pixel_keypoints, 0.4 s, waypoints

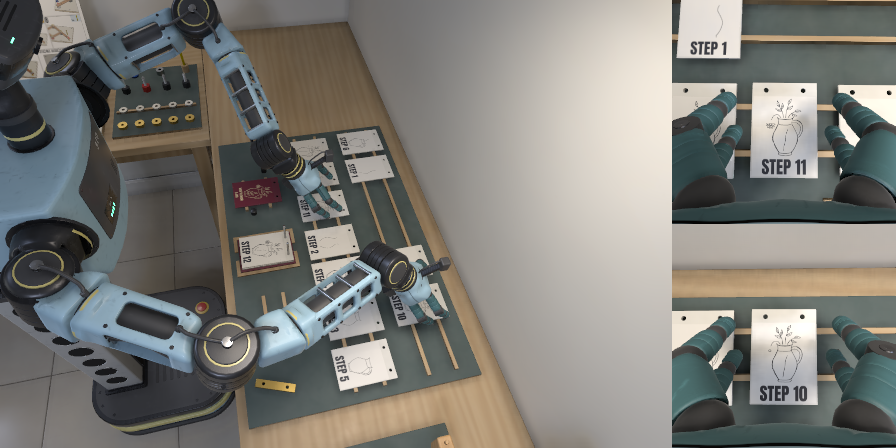R 200 154 944, 52 37 77, 23 80 -55, 88, tips 19 -52 131, 19 52 131, -19 52 131, -19 -52 131. L -22 -74 1091, 52 38 77, 23 80 -55, 87, tips 19 52 131, 19 -51 131, -19 -52 131, -19 51 131. Base. Camera 1711, 5 -57 -82

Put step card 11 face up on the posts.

R569581500582574498598637502t500500500i500500500m500500500r500500500 L464434524496493520486441523t500500500i500500500m500500500r500500500 B500500500
